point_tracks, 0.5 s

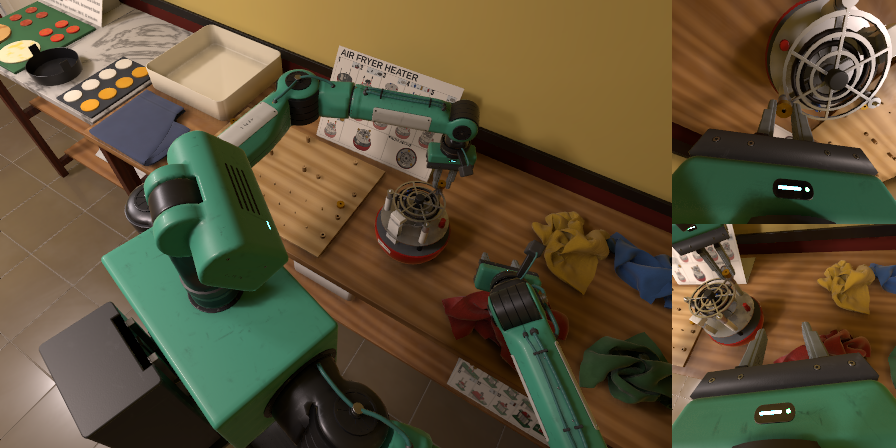R 350 82 914, 23 -29 93, 96 24 -16, 52. L 277 -108 1118, -2 58 81, -100 -8 3, 22. Base. Camera 1887, 1 -58 -81
0: (507.1, 284.9, 0.802)
1: (481.6, 257.1, 0.919)
2: (515.9, 265.6, 0.908)
10: (452.1, 148.7, 1.020)
11: (432.8, 181.2, 1.119)
12: (449.0, 182.4, 1.117)
base: (0.000, 0.000, 0.000)

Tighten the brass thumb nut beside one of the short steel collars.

0: (507.0, 284.9, 0.802)
1: (481.6, 257.2, 0.919)
2: (515.9, 265.6, 0.908)
10: (452.4, 150.1, 1.019)
11: (438.8, 180.0, 1.123)
12: (442.7, 185.4, 1.112)
